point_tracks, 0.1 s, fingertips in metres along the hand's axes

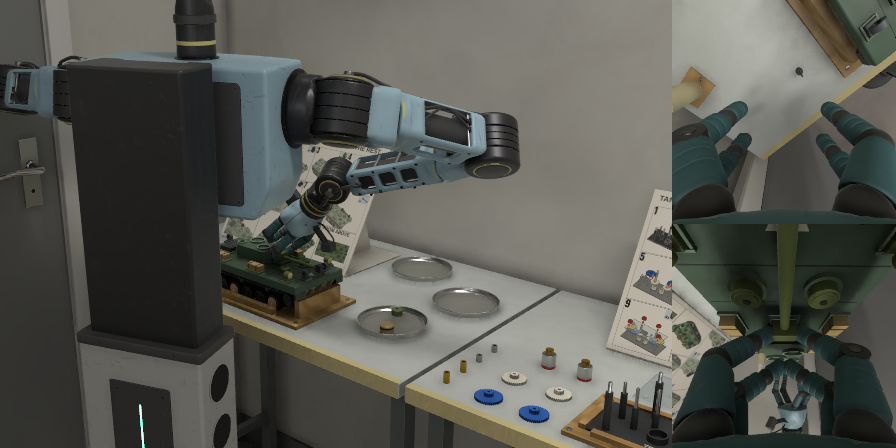R -116 44 1691, -53 56 64, -64 23 -73, 15, tips 18 -15 130, 19 17 130, -19 5 126, -19 -5 126. L -361 -25 1857, -1 95 31, 6 31 -95, 69, tips 19 43 131, 19 -43 131, -19 -43 131, -19 43 131. Base. Camera 1449, 0 -95 -30
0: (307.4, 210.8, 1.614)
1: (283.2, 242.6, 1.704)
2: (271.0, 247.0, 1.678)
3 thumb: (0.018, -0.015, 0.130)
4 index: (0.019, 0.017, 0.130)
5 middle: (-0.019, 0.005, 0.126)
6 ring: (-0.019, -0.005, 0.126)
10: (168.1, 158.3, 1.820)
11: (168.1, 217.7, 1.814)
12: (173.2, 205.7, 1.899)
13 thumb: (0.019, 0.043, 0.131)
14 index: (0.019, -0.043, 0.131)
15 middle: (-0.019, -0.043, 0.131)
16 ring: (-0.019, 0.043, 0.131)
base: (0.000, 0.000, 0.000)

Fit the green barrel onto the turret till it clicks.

0: (307.4, 216.5, 1.619)
1: (280.8, 249.1, 1.703)
2: (273.7, 251.7, 1.688)
3 thumb: (0.019, 0.006, 0.120)
4 index: (0.020, -0.015, 0.113)
5 middle: (-0.019, -0.014, 0.115)
6 ring: (-0.019, 0.013, 0.116)
10: (168.1, 158.4, 1.821)
11: (168.1, 217.8, 1.815)
12: (173.2, 205.8, 1.900)
13 thumb: (0.019, 0.044, 0.131)
14 index: (0.019, -0.044, 0.131)
16 ring: (-0.019, 0.044, 0.131)
